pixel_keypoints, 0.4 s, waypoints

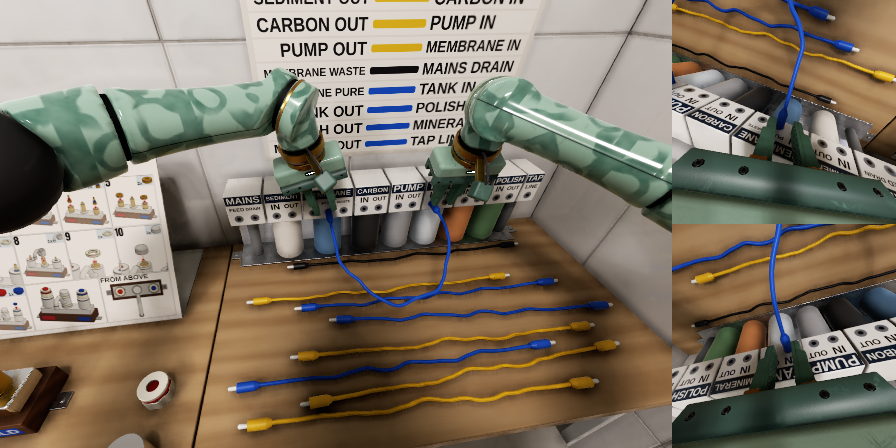R 212 -51 570, -4 50 86, -99 7 -9, 21. L -23 -34 548, 20 59 78, -96 29 3, 21. Base. Head -5 39. Camera 490, 0 -78 -63

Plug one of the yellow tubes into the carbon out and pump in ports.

R653372429639452425617449441 L459380400462469415484455433 B500500500 E499501
